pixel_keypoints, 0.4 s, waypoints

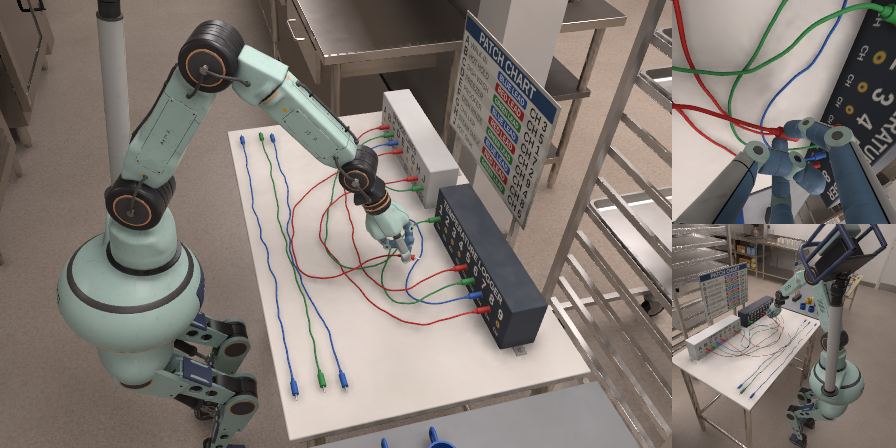R 153 68 1329, 43 70 57, 89 -22 -40, 17, tips 0 28 101, 10 3 143, -11 1 143. Base. Camera 1037, 0 -73 -68

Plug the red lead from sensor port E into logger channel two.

R560457536571509540584500548t500500500i481499489m519498489 B500500500
